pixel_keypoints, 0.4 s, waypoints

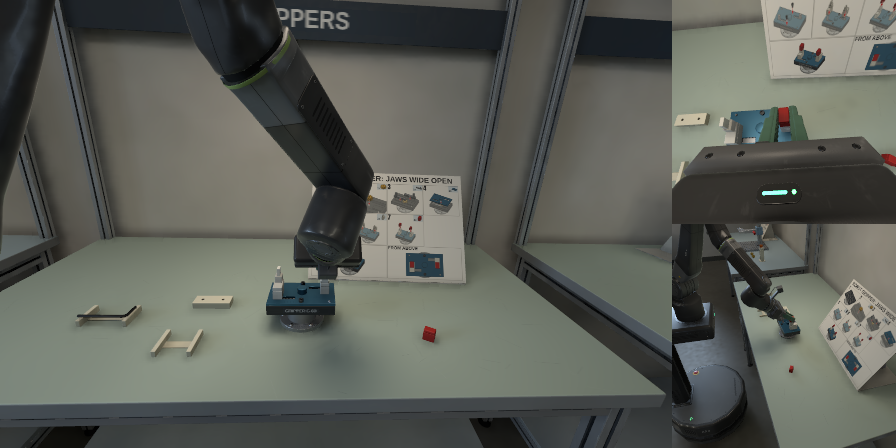R -21 81 605, -7 36 93, 100 1 7, 14. Base. Camera 396, 4 -95 -32

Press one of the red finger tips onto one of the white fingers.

R491542508483566508493566506 B500500500
